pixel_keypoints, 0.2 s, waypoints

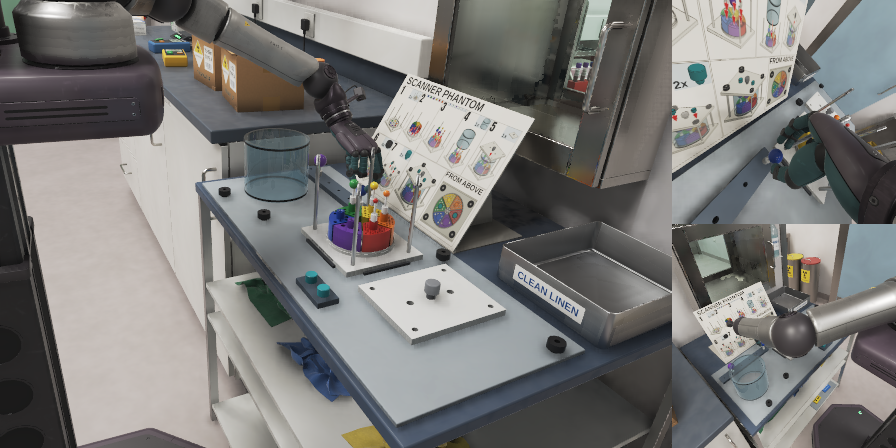R 57 -90 1219, -1 91 41, 74 28 -61, 31, tips 15 24 124, 23 70 125, 6 70 125, -10 40 66, -22 38 59. Base. Camera 1317, 6 -89 -44

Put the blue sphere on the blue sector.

R526364505514440506534449503t500500500i500500500m500500500r500500499l500500500
